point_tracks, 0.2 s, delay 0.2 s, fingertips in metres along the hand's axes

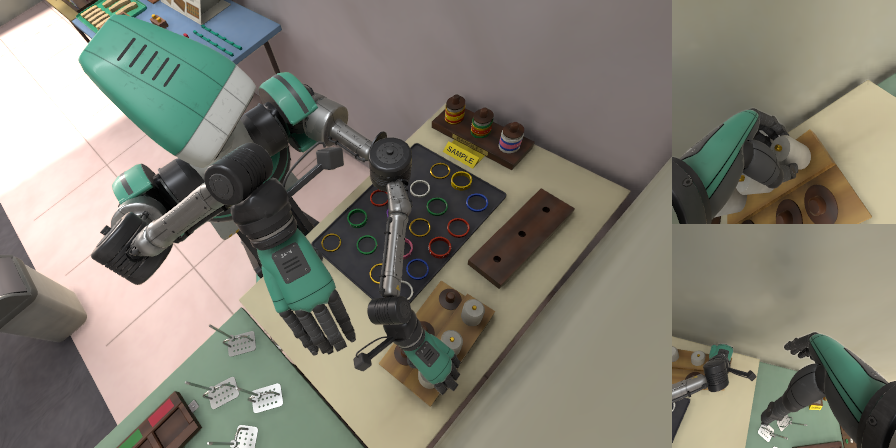R -12 108 546, 20 49 85, 43 73 -53, 96, tips 15 -12 123, 21 106 124, 4 106 125, -13 107 122, -28 104 102. L 200 323 829, 20 49 85, -70 -54 47, 39, tips 15 -20 124, 21 -74 125, 4 -73 125, -12 -68 122, -28 -70 109. Base. Camera 985, -20 -49 -85
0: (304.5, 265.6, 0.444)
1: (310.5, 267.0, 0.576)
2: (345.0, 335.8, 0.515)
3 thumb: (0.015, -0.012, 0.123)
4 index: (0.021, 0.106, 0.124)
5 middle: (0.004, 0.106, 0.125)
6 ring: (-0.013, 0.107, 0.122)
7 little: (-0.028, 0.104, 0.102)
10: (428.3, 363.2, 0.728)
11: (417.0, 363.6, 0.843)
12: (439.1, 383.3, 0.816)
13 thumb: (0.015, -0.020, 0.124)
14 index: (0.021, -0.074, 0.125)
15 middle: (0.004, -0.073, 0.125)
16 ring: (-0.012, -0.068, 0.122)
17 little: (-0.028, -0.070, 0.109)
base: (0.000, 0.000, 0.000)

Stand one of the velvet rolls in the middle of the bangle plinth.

0: (304.3, 265.4, 0.444)
1: (310.4, 266.9, 0.576)
2: (344.9, 335.7, 0.515)
10: (429.7, 356.9, 0.682)
11: (420.0, 360.9, 0.795)
12: (437.4, 376.2, 0.774)
13 thumb: (0.017, -0.049, 0.115)
14 index: (0.020, -0.055, 0.120)
15 middle: (0.004, -0.062, 0.122)
16 ring: (-0.012, -0.067, 0.122)
17 little: (-0.028, -0.069, 0.109)
